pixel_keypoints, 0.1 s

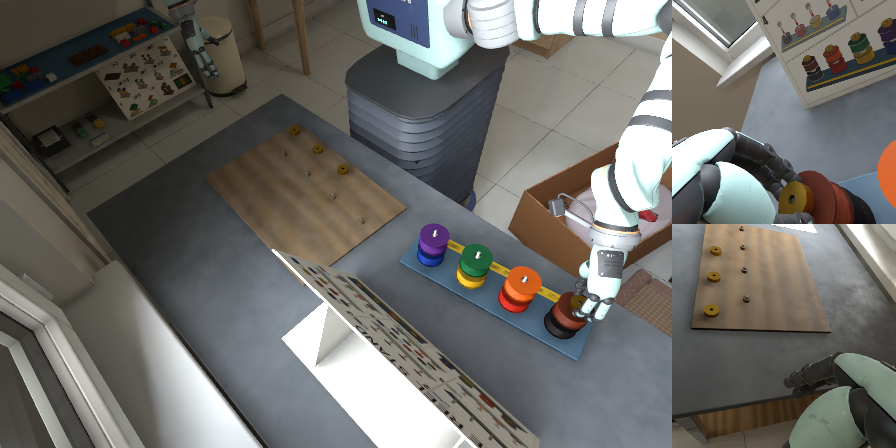R -319 -439 1110, 36 26 90, 5 96 -29, 81, tips 13 -10 103, 18 89 104, 3 90 105. L 402 128 689, 7 59 80, 14 -80 58, 19, tips 13 -24 104, 21 -56 105, 5 -55 105. Base. Camera 1500, -7 -60 -80

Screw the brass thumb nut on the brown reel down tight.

R348206500t500500500i500500500m500500500 L777559499743606492743626505t500499500i500501500m500501500 B500500500
